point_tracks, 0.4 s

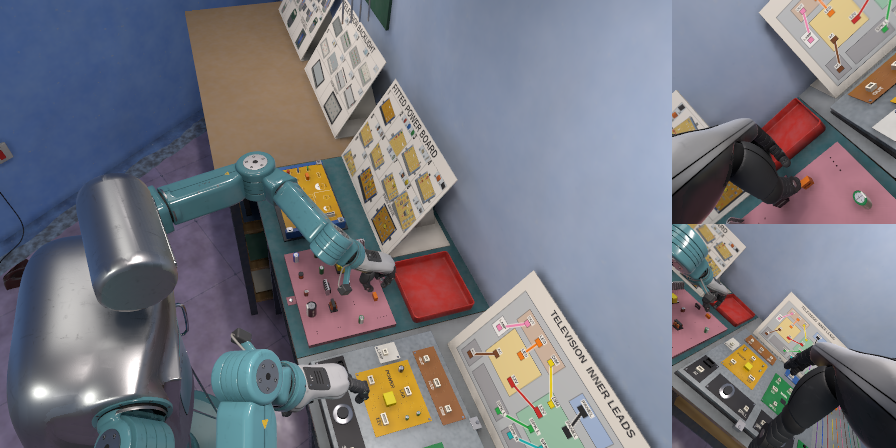R -22 287 799, -3 65 76, 96 -19 20, 96, tips 15 -12 123, 21 106 124, 4 106 125. L 99 148 1180, 3 63 77, -95 27 -19, 8, tips 15 -30 124, 15 -63 125, 7 -43 74. Base. Camera 1916, 3 -65 -76
0: (322.7, 368.9, 0.707)
1: (286.7, 409.5, 0.787)
2: (355.7, 390.6, 0.810)
3: (0.015, -0.012, 0.123)
4: (0.021, 0.106, 0.124)
5: (0.004, 0.106, 0.125)
10: (378.4, 255.6, 1.087)
11: (370.9, 286.5, 1.178)
12: (381.9, 283.0, 1.183)
13: (0.015, -0.030, 0.124)
14: (0.015, -0.063, 0.125)
15: (0.007, -0.043, 0.074)
base: (0.000, 0.000, 0.000)

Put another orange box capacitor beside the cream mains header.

0: (322.7, 369.0, 0.707)
1: (286.7, 409.5, 0.787)
2: (355.7, 390.7, 0.811)
10: (376.9, 264.5, 1.115)
11: (369.5, 294.0, 1.205)
12: (380.6, 290.5, 1.210)
